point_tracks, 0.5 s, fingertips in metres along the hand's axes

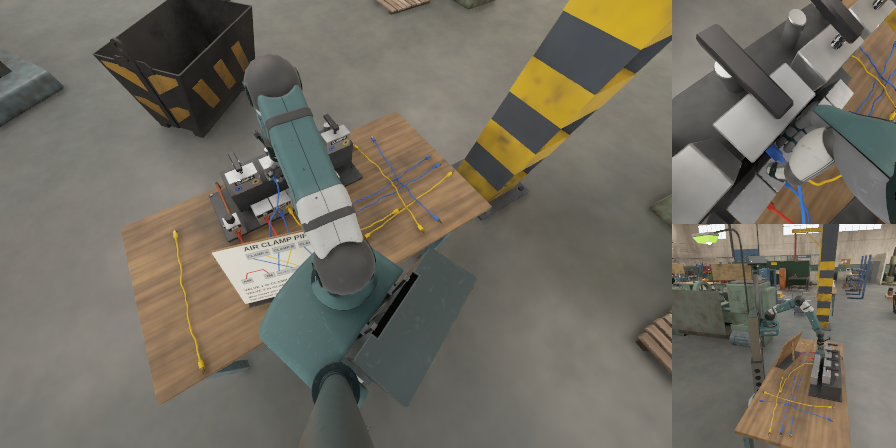R -243 -185 1004, -53 60 59, 64 -17 75, 28, tips 15 25 124, 21 68 125, 4 68 125. Base. Head -51 63. Camera 1811, 0 -45 -89
0: (286.8, 153.8, 0.932)
1: (269.3, 177.0, 0.986)
2: (279.1, 176.7, 1.021)
3 thumb: (0.015, 0.025, 0.124)
4 index: (0.021, 0.068, 0.125)
5 middle: (0.004, 0.068, 0.125)
base: (0.000, 0.000, 0.000)
head: (-0.897, 1.100)

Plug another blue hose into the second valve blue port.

0: (293.9, 150.7, 0.890)
1: (275.1, 174.6, 0.945)
2: (285.0, 174.5, 0.979)
3 thumb: (0.015, 0.026, 0.124)
head: (-0.896, 1.100)
